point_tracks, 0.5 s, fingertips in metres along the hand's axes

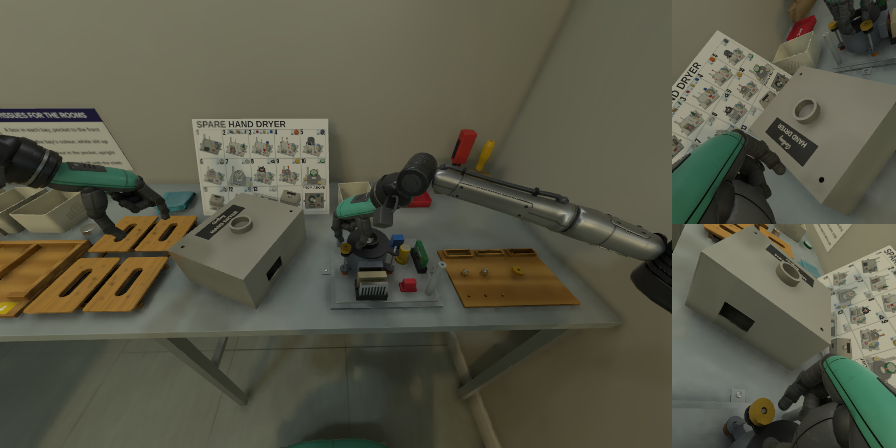R 32 39 520, 0 74 67, -88 -32 35, 18, tips 15 24 124, 15 70 126, 6 45 71, -10 40 65, -22 39 59. L -376 -2 435, 0 75 66, -67 49 -56, 39, tips 15 -9 124, 15 -84 126, 7 -43 74, -10 -40 66, -22 -39 60. Base. Camera 481, 0 -75 -66
0: (351.7, 197.5, 0.440)
1: (356.4, 242.8, 0.513)
2: (341.7, 237.2, 0.526)
3 thumb: (0.015, 0.024, 0.124)
4 index: (0.015, 0.070, 0.126)
5 middle: (0.006, 0.045, 0.071)
6 ring: (-0.010, 0.040, 0.065)
7 little: (-0.022, 0.039, 0.059)
10: (98.4, 164.9, 0.356)
11: (123.2, 229.6, 0.419)
12: (158.5, 214.7, 0.452)
13 thumb: (0.015, -0.009, 0.124)
14 index: (0.015, -0.084, 0.126)
15 middle: (0.007, -0.043, 0.074)
16 ring: (-0.010, -0.040, 0.066)
17 little: (-0.022, -0.039, 0.060)
base: (0.000, 0.000, 0.000)

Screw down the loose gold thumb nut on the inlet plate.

0: (337.2, 202.6, 0.427)
1: (344.0, 248.2, 0.501)
2: (329.6, 242.4, 0.514)
4 index: (0.015, 0.069, 0.125)
5 middle: (0.006, 0.044, 0.073)
7 little: (-0.021, 0.039, 0.060)
10: (98.5, 164.9, 0.356)
11: (123.2, 229.6, 0.419)
12: (158.6, 214.7, 0.452)
17 little: (-0.021, -0.039, 0.060)
